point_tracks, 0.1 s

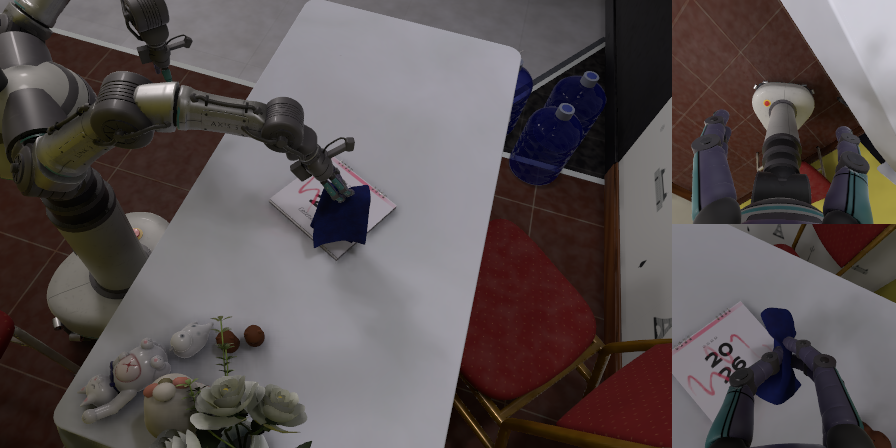R 15 -57 865, 54 52 67, 14 72 -67, 0, tips 0 -3 96, 8 5 99, -8 7 95. L -354 -296 1079, -5 54 84, 45 76 -46, 83, tips 0 50 96, 8 -49 97, -8 -49 97. Camera 868, 5 -54 -84
0: (302.6, 145.7, 0.785)
1: (342.9, 185.4, 0.872)
2: (344.7, 193.5, 0.859)
3: (0.000, -0.003, 0.096)
4: (0.008, 0.005, 0.099)
5: (-0.008, 0.007, 0.095)
10: (153.1, 34.1, 0.978)
11: (174.5, 98.5, 1.055)
12: (159.9, 67.4, 1.103)
13: (0.000, 0.050, 0.096)
14: (0.008, -0.049, 0.097)
15: (-0.008, -0.049, 0.097)

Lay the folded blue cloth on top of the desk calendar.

0: (304.1, 144.5, 0.791)
1: (344.5, 183.3, 0.878)
2: (346.5, 191.2, 0.864)
3: (0.000, 0.027, 0.068)
4: (0.008, -0.025, 0.077)
5: (-0.008, -0.013, 0.083)
10: (153.0, 34.0, 0.978)
11: (174.5, 98.4, 1.055)
12: (159.9, 67.3, 1.103)
